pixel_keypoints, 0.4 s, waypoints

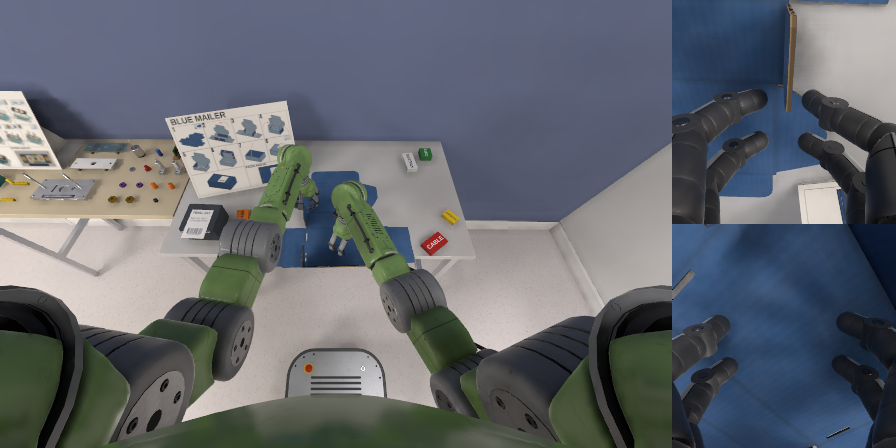R 36 60 876, 0 52 85, -60 68 -42, 76, tips 18 -46 146, 18 46 147, -18 46 146, -18 -46 146. L -114 -79 922, 0 40 92, -100 3 -1, 24, tips 18 20 147, 18 -20 147, -18 -20 147, -18 19 146. Base. Head 0 58. Camera 802, 0 -53 -85

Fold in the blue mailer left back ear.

R506495504518512498493532509i500500500m500500500r500500500 L464441500462467500475466500t500500500i500500500m500500500r500500500 B500500500 E499500
